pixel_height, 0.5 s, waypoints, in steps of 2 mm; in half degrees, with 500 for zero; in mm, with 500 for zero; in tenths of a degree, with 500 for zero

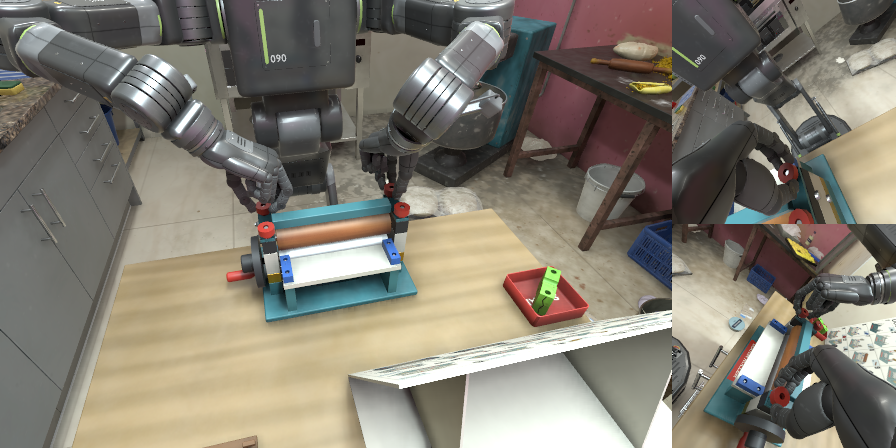R -126 368 490, 0 100 0, 99 0 16, 18, tips 15 32 124, 24 65 125, 6 64 125, -10 41 57, -21 41 52. L 92 369 535, 0 100 0, 32 0 -95, 18, tips 16 -32 124, 24 -64 125, 6 -64 125, -10 -43 56, -22 -42 51. Base. Camera 1429, -1 64 76, 100 1 0

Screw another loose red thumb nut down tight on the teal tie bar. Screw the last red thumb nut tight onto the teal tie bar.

R260203530499426500506t500497500i500502500m500503500r501500500l500500500 L391187530500426500504t500501500i500499500m500499500r500500500l500500500 B500500500
